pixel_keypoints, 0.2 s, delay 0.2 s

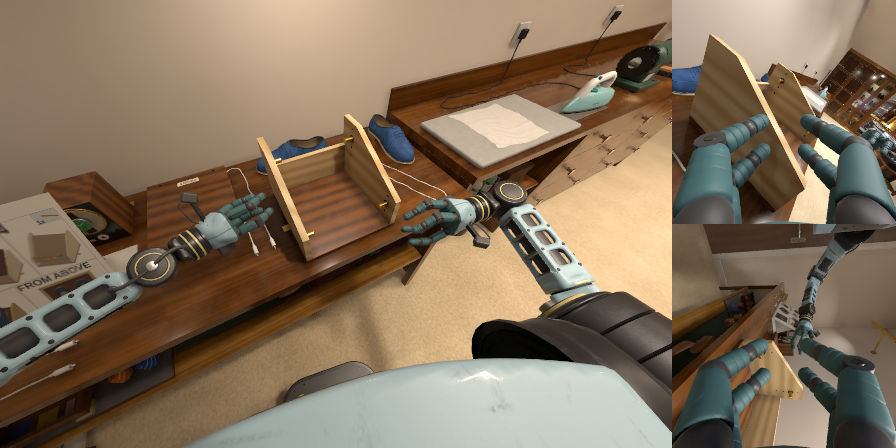R 169 11 498, -95 29 -5, -14 -57 -81, 32, tips 18 -24 131, 19 24 131, -19 24 131, -19 -23 131. L -177 -44 514, 61 -54 57, 71 6 -70, 32, tips 19 25 131, 19 -24 131, -19 -23 131, -19 24 131. Base. Camera 592, 0 -60 -80

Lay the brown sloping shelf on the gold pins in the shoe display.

R624482500573516505576495494t500500499i500501500m500499500r500500500 L362567502403496514397512525t500501499i500500500m500500500r500500500 B500500500
